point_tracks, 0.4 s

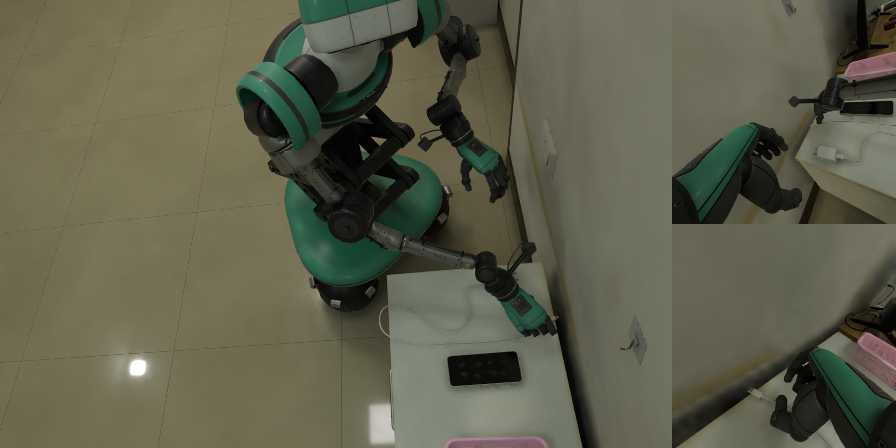R 499 235 1398, 51 41 76, 44 63 -64, 10, tips 18 29 107, 18 65 108, 6 43 74, -10 40 66, -21 39 60. L 355 -79 1414, 20 72 66, -70 -37 61, 57, tips 15 -10 124, 21 -83 126, 4 -83 125, -12 -84 122, -27 -85 109. Camera 1410, -19 -54 -82
0: (528.5, 305.2, 1.307)
1: (537.1, 315.9, 1.407)
2: (545.4, 324.9, 1.388)
3: (0.018, 0.029, 0.107)
4: (0.018, 0.065, 0.108)
5: (0.006, 0.043, 0.074)
6: (-0.010, 0.040, 0.066)
7: (-0.021, 0.039, 0.060)
10: (478.3, 151.3, 1.334)
11: (466.8, 185.5, 1.438)
12: (493.8, 196.1, 1.390)
13: (0.015, -0.010, 0.124)
14: (0.021, -0.083, 0.126)
15: (0.004, -0.083, 0.125)
16: (-0.012, -0.084, 0.122)
17: (-0.027, -0.085, 0.109)

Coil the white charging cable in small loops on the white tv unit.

0: (531.9, 307.0, 1.334)
1: (539.9, 317.2, 1.434)
2: (548.1, 325.9, 1.416)
3: (0.018, 0.029, 0.106)
6: (-0.010, 0.041, 0.066)
13: (0.015, -0.011, 0.125)
14: (0.022, -0.082, 0.125)
